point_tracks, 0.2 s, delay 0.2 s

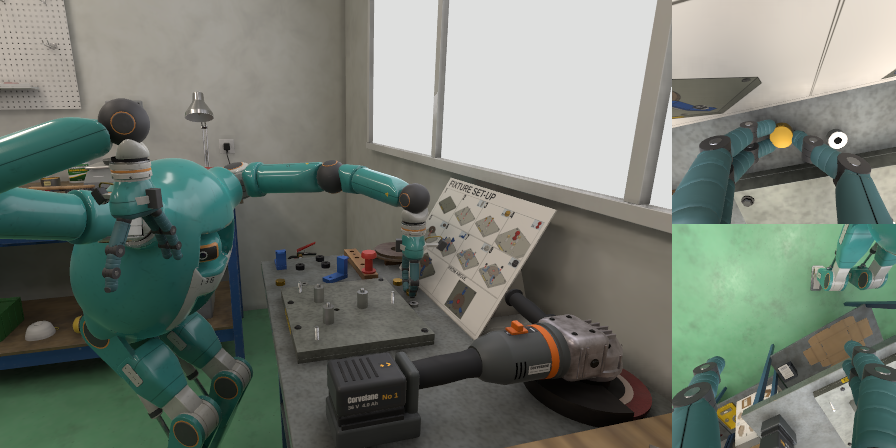R -323 70 710, 1 97 26, 26 -26 93, 126, tips 0 -75 146, 12 74 147, -12 74 147. L 191 165 1063, 1 97 26, -4 26 -96, 15, tips 0 16 145, 12 -17 146, -12 -16 146. Base. Camera 455, -1 -97 -26
0: (133.9, 194.4, 0.678)
1: (110.8, 280.9, 0.642)
2: (170.7, 250.6, 0.778)
3: (0.000, -0.075, 0.146)
4: (0.012, 0.074, 0.147)
5: (-0.012, 0.074, 0.147)
10: (412.0, 243.0, 1.032)
11: (411.4, 291.2, 1.046)
12: (409.6, 285.4, 1.080)
13: (0.000, 0.016, 0.145)
14: (0.012, -0.017, 0.146)
15: (-0.012, -0.016, 0.146)
base: (0.000, 0.000, 0.000)

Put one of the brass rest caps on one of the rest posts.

0: (134.0, 194.4, 0.678)
1: (111.0, 280.9, 0.642)
2: (170.8, 250.7, 0.778)
10: (409.9, 229.5, 1.021)
11: (408.7, 277.1, 1.042)
12: (407.9, 274.0, 1.062)
13: (0.000, -0.007, 0.132)
14: (0.012, 0.003, 0.138)
15: (-0.012, 0.002, 0.138)
